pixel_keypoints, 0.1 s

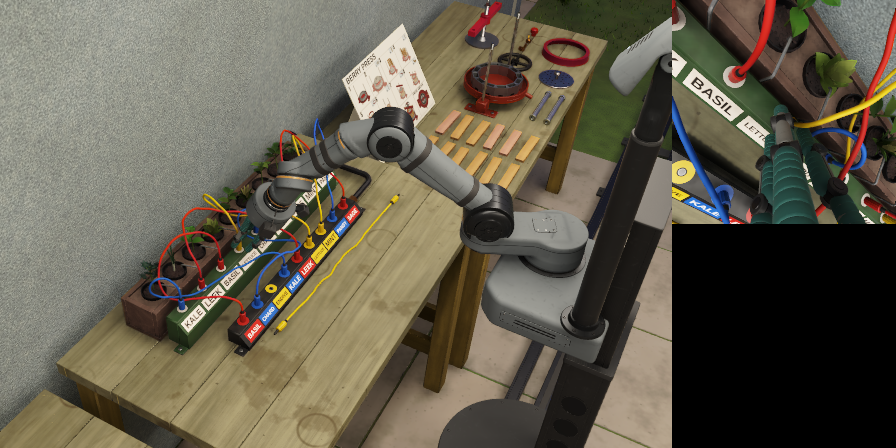R -225 43 1938, -46 49 74, -75 -66 -3, 28. Base. Camera 1417, 3 -75 -66

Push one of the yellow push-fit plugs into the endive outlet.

R428485496 B500500500
